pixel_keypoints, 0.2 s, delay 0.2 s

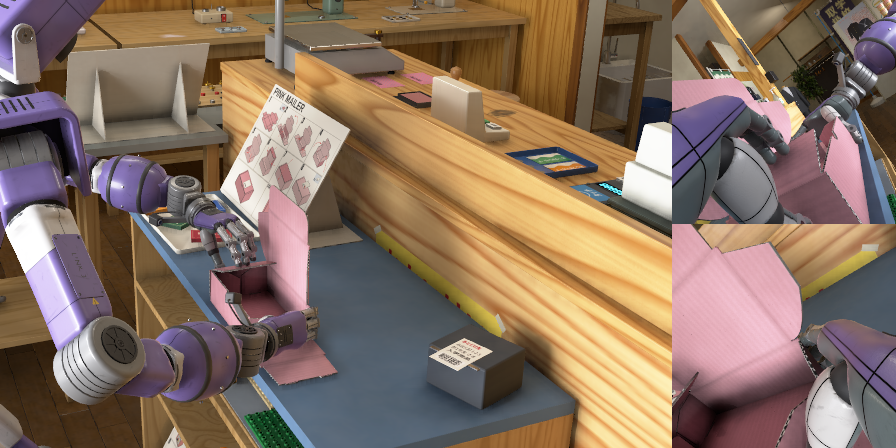R -112 171 1788, -31 -3 95, 95 -10 30, 96, tips -18 -16 112, 22 121 114, 5 115 124, -13 116 118. L -201 83 1920, 38 90 -20, -48 38 79, 63, tips 15 -8 125, 21 -87 126, 4 -85 125, -13 -86 121. Base. Camera 1670, 3 -93 -37

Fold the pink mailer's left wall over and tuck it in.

R455652500406646500468634500t501511504i500498502m500495502r501492503 L387480489393573501410566498t500500500i500501499m500500500r500500500 B500500500
